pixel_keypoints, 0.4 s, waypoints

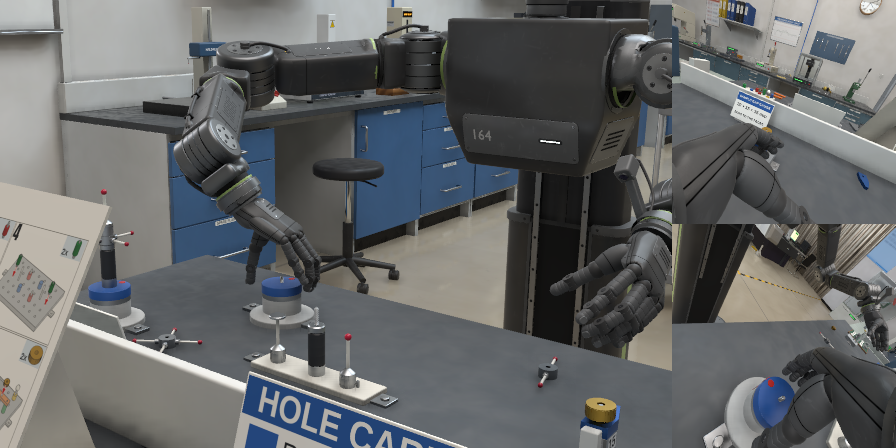R -76 76 1194, -1 97 24, 98 6 -21, 74, tips 13 -4 105, 18 83 105, 3 83 105, -10 83 102, -23 82 89. L 240 80 875, -85 52 10, -3 -24 97, 81, tips 13 10 103, 18 -89 104, 3 -90 105, -11 -90 102, -24 -88 86. Base. Camera 416, 1 -97 -24

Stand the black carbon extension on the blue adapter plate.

R449427466418551477481566457t500499500i500501500m500500500r500500500l500502500 L839526500720594500749643500 B500500500
